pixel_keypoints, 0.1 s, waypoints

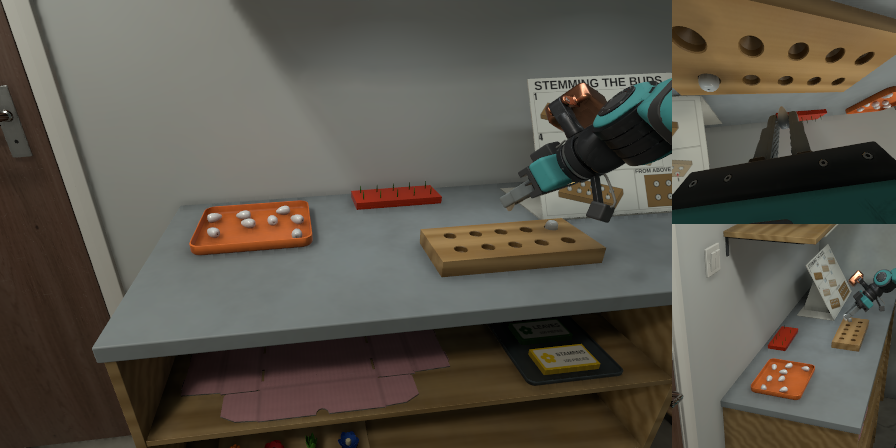R 312 -45 702, -36 37 86, -86 24 -46, 15. Camera 1155, -3 -90 -43

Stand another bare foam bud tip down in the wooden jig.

R755436499700472503688478510
